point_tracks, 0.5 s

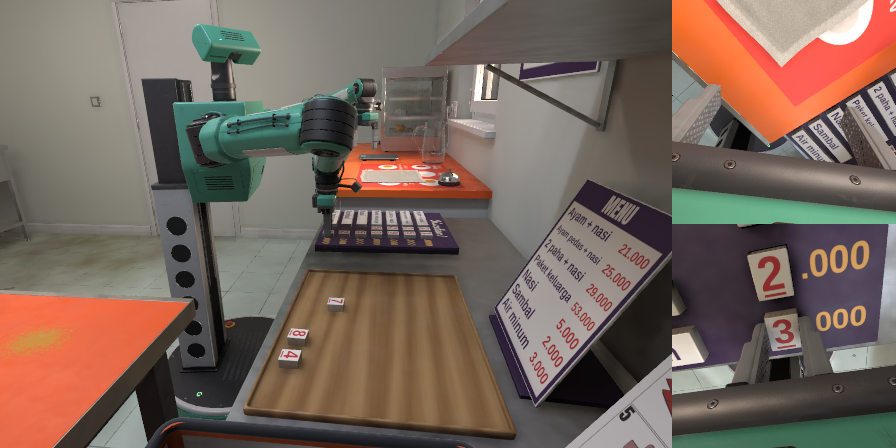R -24 20 1155, 2 95 32, -10 32 -94, 27. L 111 -314 1467, 1 95 31, 58 25 -78, 110. Base. Camera 424, -2 -95 -32
0: (326.4, 191.9, 1.117)
1: (328.3, 227.0, 1.178)
2: (326.5, 232.1, 1.133)
10: (363.6, 111.9, 1.430)
11: (374.1, 145.0, 1.417)
12: (353.1, 142.3, 1.518)
base: (0.000, 0.000, 0.000)

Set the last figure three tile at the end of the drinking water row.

0: (326.3, 192.1, 1.117)
1: (328.5, 226.4, 1.185)
2: (326.0, 233.1, 1.127)
10: (363.6, 111.9, 1.430)
11: (374.2, 145.0, 1.417)
12: (353.1, 142.3, 1.518)
